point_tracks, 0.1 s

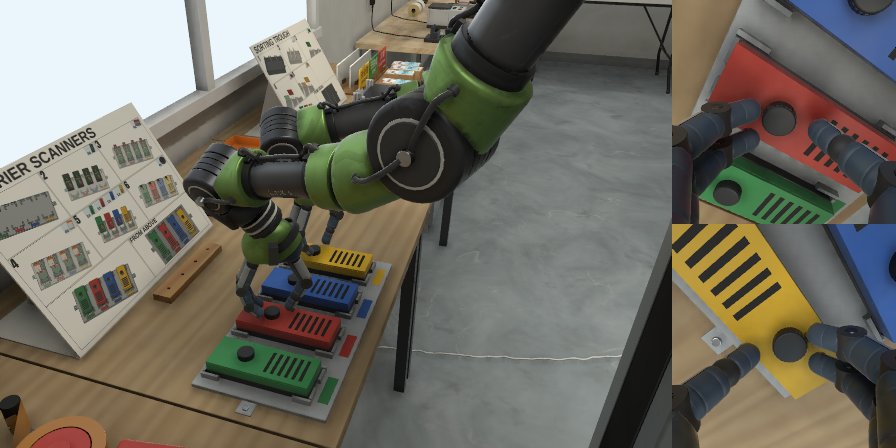R -38 33 1037, -2 87 49, -75 31 -58, 32, tips 0 -25 146, 12 24 146, -12 24 147. L -99 127 878, -3 87 50, 99 -5 14, 33, tips 0 26 146, 12 -24 146, -12 -24 147. Base. Camera 623, 0 -86 -52
0: (315.0, 182.6, 0.978)
1: (325.4, 235.9, 1.052)
2: (304.0, 244.9, 1.021)
3: (0.000, -0.025, 0.146)
4: (0.012, 0.024, 0.146)
5: (-0.012, 0.024, 0.147)
10: (271.0, 238.6, 0.818)
11: (289.4, 301.3, 0.882)
12: (256.5, 303.5, 0.874)
13: (0.000, 0.026, 0.146)
14: (0.012, -0.024, 0.146)
15: (-0.012, -0.024, 0.147)
base: (0.000, 0.000, 0.000)

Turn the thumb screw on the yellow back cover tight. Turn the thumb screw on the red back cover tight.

0: (313.2, 182.2, 0.979)
1: (318.3, 233.2, 1.059)
2: (310.1, 246.9, 1.015)
10: (270.1, 237.5, 0.820)
11: (286.0, 295.2, 0.895)
12: (259.4, 308.3, 0.864)
13: (0.000, 0.025, 0.146)
